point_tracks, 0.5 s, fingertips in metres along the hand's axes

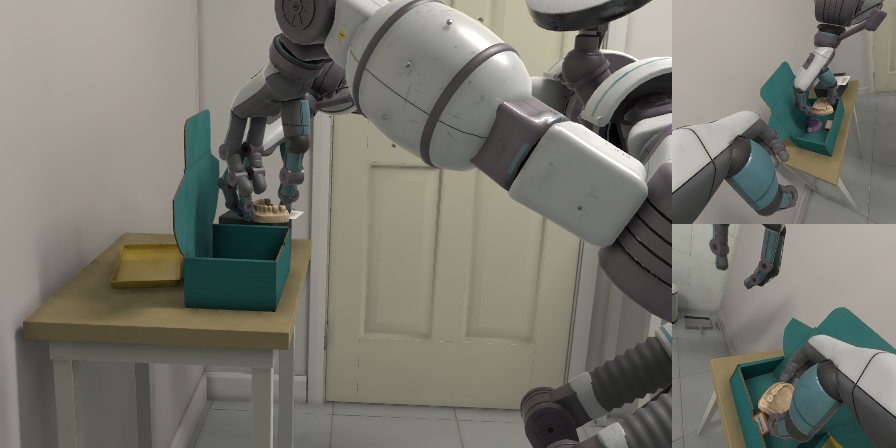R -115 -29 1236, -6 97 23, -79 9 -61, 50, tips 22 21 153, 30 92 155, 5 92 155. L -86 -52 987, -2 97 26, 72 19 -67, 40, tips 21 -28 153, 30 -88 154, 6 -88 154. Base. Camera 431, 3 -97 -25
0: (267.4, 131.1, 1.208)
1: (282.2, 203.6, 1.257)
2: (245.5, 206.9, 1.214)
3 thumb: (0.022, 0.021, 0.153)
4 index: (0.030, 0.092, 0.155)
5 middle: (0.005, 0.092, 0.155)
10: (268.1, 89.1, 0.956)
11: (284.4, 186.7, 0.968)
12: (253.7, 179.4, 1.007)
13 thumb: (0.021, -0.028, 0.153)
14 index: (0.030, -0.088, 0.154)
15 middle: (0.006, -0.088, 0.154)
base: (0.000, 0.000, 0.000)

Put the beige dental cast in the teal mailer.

0: (240.6, 178.1, 1.177)
1: (256.5, 251.3, 1.218)
2: (224.1, 255.2, 1.191)
3 thumb: (0.023, 0.036, 0.151)
4 index: (0.030, 0.083, 0.153)
5 middle: (0.006, 0.087, 0.153)
10: (268.2, 89.1, 0.956)
11: (284.4, 186.7, 0.967)
12: (253.6, 179.3, 1.007)
13 thumb: (0.022, -0.027, 0.153)
